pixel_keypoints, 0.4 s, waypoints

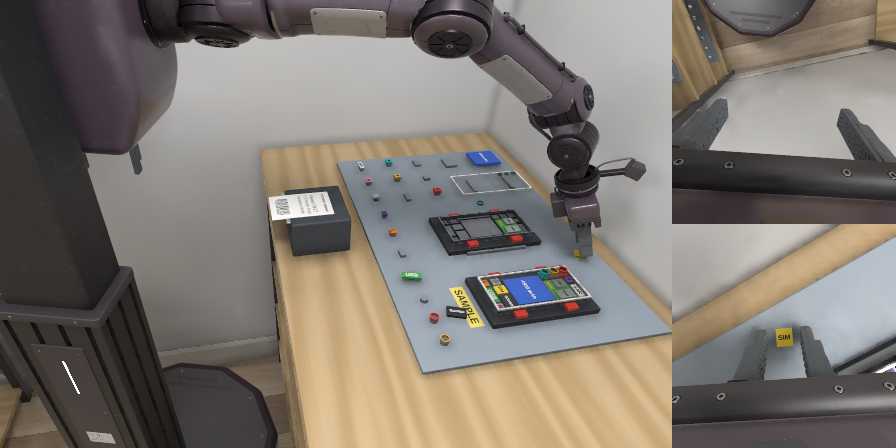R 461 36 891, 34 80 49, -22 58 -79, 32. L -493 -127 1049, -2 80 60, -100 -7 6, 110. Base. Camera 588, 2 -80 -60

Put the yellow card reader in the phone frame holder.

R740456509742522508748547508 L261336500247409500304415500 B500500500
